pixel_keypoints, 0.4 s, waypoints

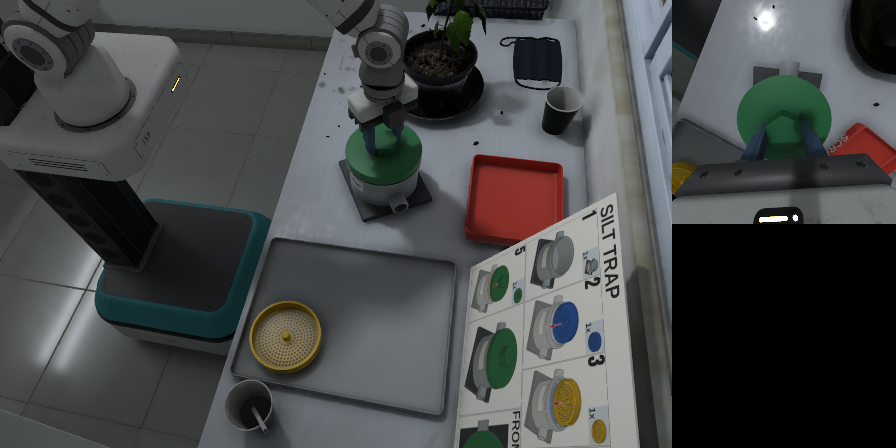R 87 -153 919, 8 54 84, 88 -44 20, 44. Base. Camera 819, -9 -54 -84

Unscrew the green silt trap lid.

R547301498545391490549358508 B500500500
